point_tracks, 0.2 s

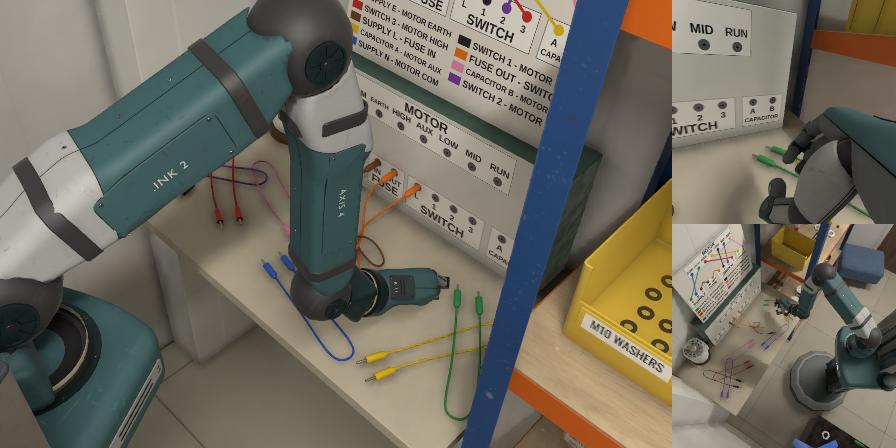R 114 98 1102, 10 18 98, 99 -6 -10, 11, tips 18 28 107, 18 65 108, 7 43 74. Base. Camera 1717, 1 -72 -70
0: (410.1, 279.6, 0.984)
1: (400.0, 287.9, 1.103)
2: (420.6, 286.9, 1.100)
3: (0.018, 0.028, 0.107)
4: (0.018, 0.065, 0.108)
5: (0.007, 0.043, 0.074)
base: (0.000, 0.000, 0.000)

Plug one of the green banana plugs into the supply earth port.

0: (430.5, 292.2, 1.000)
1: (420.7, 299.1, 1.119)
2: (441.0, 298.3, 1.116)
5: (0.007, 0.044, 0.074)
